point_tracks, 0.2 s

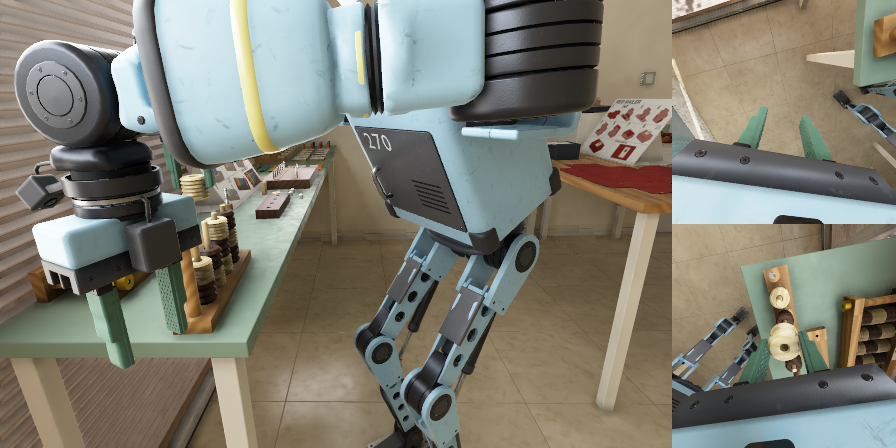R -227 -71 596, 4 94 33, -100 5 0, 41. L -171 102 345, 4 95 31, 49 -29 82, 46. Base. Camera 1109, -5 -95 -32
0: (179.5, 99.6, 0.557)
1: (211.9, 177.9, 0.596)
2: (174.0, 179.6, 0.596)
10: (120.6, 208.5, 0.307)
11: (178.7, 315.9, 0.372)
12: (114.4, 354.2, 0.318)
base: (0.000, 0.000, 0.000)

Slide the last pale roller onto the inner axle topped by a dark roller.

0: (183.1, 111.0, 0.569)
1: (211.2, 187.2, 0.608)
2: (180.9, 188.6, 0.608)
10: (121.0, 208.2, 0.307)
11: (179.1, 315.6, 0.372)
12: (114.8, 353.9, 0.318)
